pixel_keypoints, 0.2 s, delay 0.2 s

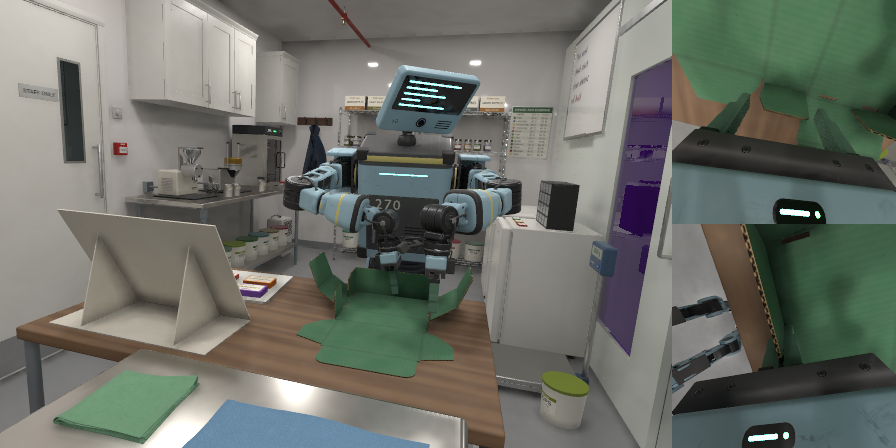R 179 197 1233, 15 98 10, -27 14 -95, 3. L 241 194 1017, -5 99 10, 25 -9 97, 90. Base. Camera 1280, 4 -98 -17

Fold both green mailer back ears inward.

R553547501557604498557607505 L597559512594620512592639513 B500500500
